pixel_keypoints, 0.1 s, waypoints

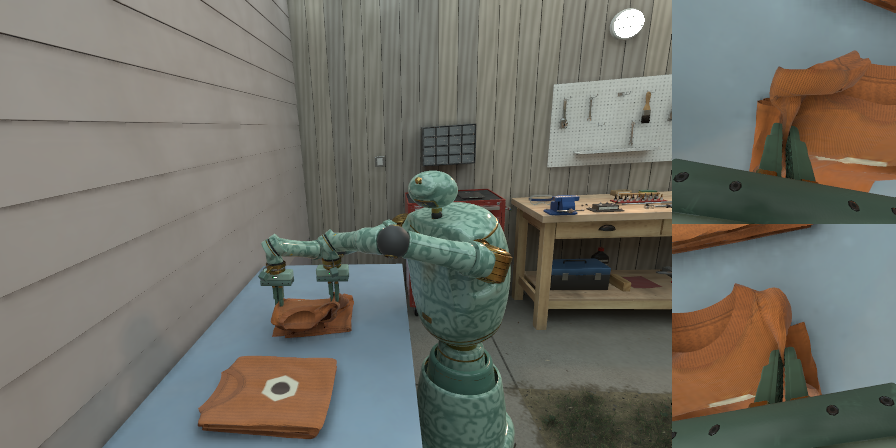R -204 283 1272, 5 97 22, -99 2 13, 5. L -5 266 1268, 7 97 25, -99 3 14, 6. Base. Camera 723, -7 -96 -25

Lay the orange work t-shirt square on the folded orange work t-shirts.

R440566500447612500438612501 L495560501492607502502607501 B500501500
